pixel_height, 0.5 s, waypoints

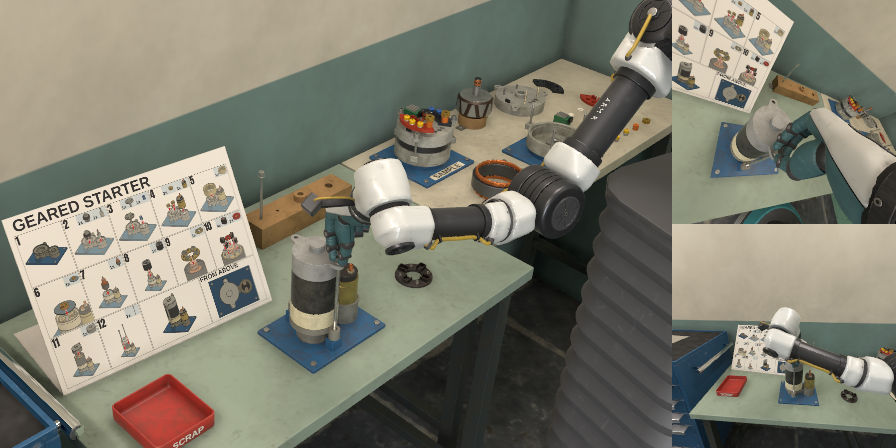R 53 900 1255, 0 100 1, -33 -1 94, 0, tips 14 39 124, 24 56 126, 6 52 124, -10 43 56, -22 42 51. Base. Camera 1107, 3 56 83, 100 -5 0

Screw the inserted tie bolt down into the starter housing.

R339255206500480499509t500494500i500506500m500506500r500500500l501499500 B500500500
